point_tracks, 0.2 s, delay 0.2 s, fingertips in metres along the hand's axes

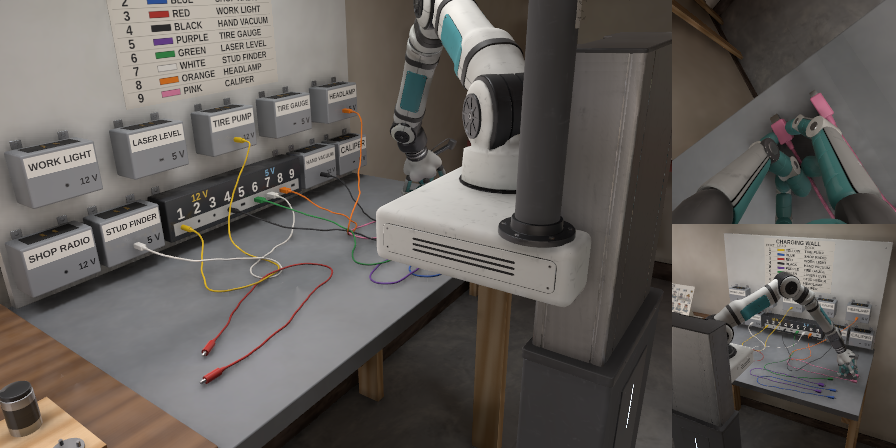R 277 -96 1630, 39 61 69, -50 77 -40, 39, tips 0 28 100, 14 -3 147, 16 22 109, -16 22 108, -15 -3 147. Base. Camera 526, -5 -93 -36
0: (419.6, 160.7, 1.548)
1: (435.9, 181.9, 1.642)
2: (427.0, 197.1, 1.619)
3 thumb: (0.000, 0.028, 0.100)
4 index: (0.014, -0.003, 0.147)
5 middle: (0.016, 0.022, 0.109)
6 ring: (-0.016, 0.022, 0.108)
7 little: (-0.015, -0.003, 0.147)
base: (0.000, 0.000, 0.000)

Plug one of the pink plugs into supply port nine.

0: (419.4, 151.2, 1.538)
1: (435.8, 173.2, 1.633)
2: (426.8, 188.4, 1.609)
4 index: (0.002, -0.001, 0.140)
7 little: (-0.002, -0.001, 0.140)
